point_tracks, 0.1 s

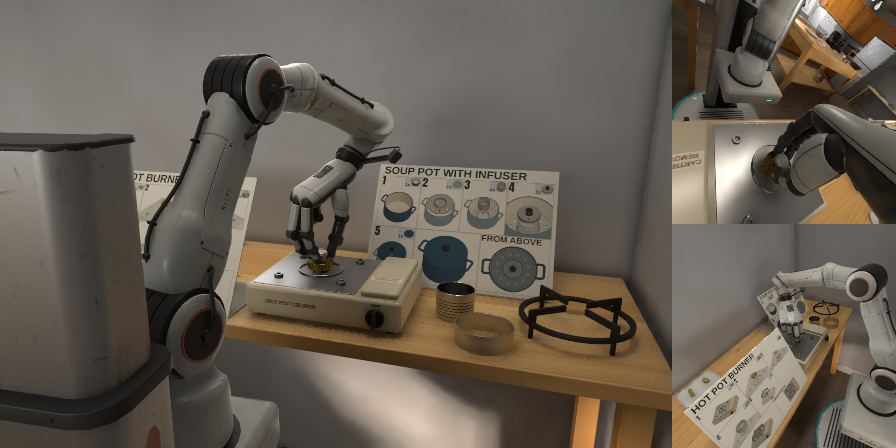R -31 56 1120, 0 97 24, -87 12 -48, 20, tips 20 45 176, 34 85 178, 9 88 177, -15 61 80, -31 59 72. Base. Camera 451, 0 -97 -25
0: (320.4, 194.0, 1.091)
1: (328.9, 248.1, 1.129)
2: (312.2, 250.8, 1.110)
3: (0.020, 0.045, 0.176)
4: (0.034, 0.085, 0.178)
5: (0.009, 0.088, 0.177)
6: (-0.015, 0.061, 0.080)
7: (-0.031, 0.059, 0.072)
base: (0.000, 0.000, 0.000)

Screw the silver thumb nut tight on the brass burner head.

0: (320.4, 193.3, 1.089)
1: (329.6, 247.4, 1.128)
2: (311.8, 250.1, 1.109)
3: (0.020, 0.044, 0.176)
4: (0.034, 0.086, 0.178)
5: (0.009, 0.089, 0.177)
6: (-0.015, 0.062, 0.079)
7: (-0.030, 0.059, 0.073)
